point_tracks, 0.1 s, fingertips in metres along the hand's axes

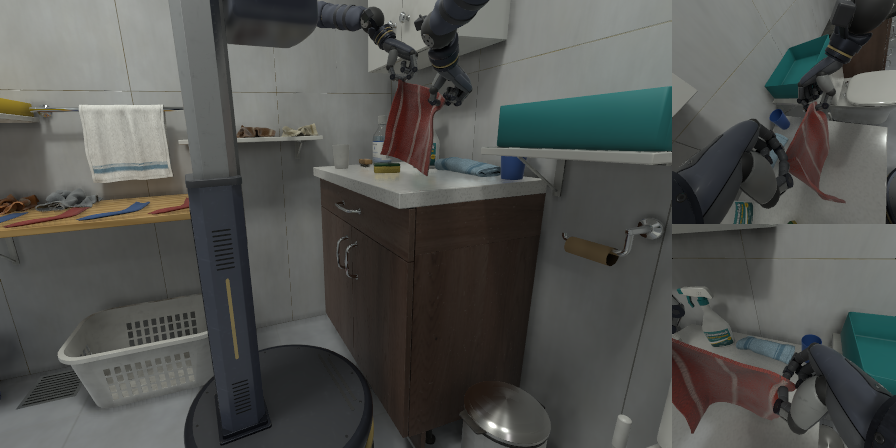R 277 -310 883, -17 63 76, 94 -12 31, 0, tips 18 36 106, 20 51 108, 6 45 63, -10 43 56, -22 42 51. L 201 -424 995, 0 99 17, -91 -7 41, 0, tips 17 -38 107, 19 -50 108, 7 -45 62, -10 -43 56, -22 -42 51. Base. Camera 1000, -3 -97 -26
0: (459.5, 61.7, 0.791)
1: (435.8, 106.6, 0.879)
2: (442.2, 106.5, 0.886)
3 thumb: (0.018, 0.036, 0.106)
4 index: (0.020, 0.051, 0.108)
5 middle: (0.006, 0.045, 0.063)
6 ring: (-0.010, 0.043, 0.056)
7 little: (-0.022, 0.042, 0.051)
10: (403.2, 38.9, 0.974)
11: (398.5, 82.4, 0.999)
12: (405.1, 81.7, 0.991)
13 thumb: (0.017, -0.038, 0.107)
14 index: (0.019, -0.050, 0.108)
15 middle: (0.007, -0.045, 0.062)
16 ring: (-0.010, -0.043, 0.056)
17 little: (-0.022, -0.042, 0.051)
base: (0.000, 0.000, 0.000)

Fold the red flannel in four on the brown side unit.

0: (459.5, 56.4, 0.781)
1: (436.3, 103.3, 0.867)
2: (442.9, 103.2, 0.873)
3 thumb: (0.019, 0.046, 0.102)
4 index: (0.022, 0.041, 0.102)
5 middle: (0.007, 0.045, 0.063)
6 ring: (-0.010, 0.044, 0.056)
7 little: (-0.021, 0.042, 0.051)
10: (403.2, 40.9, 0.973)
11: (398.4, 84.5, 1.000)
12: (404.7, 83.7, 0.989)
13 thumb: (0.019, -0.049, 0.101)
14 index: (0.022, -0.041, 0.102)
15 middle: (0.007, -0.045, 0.063)
16 ring: (-0.011, -0.043, 0.056)
17 little: (-0.021, -0.041, 0.052)
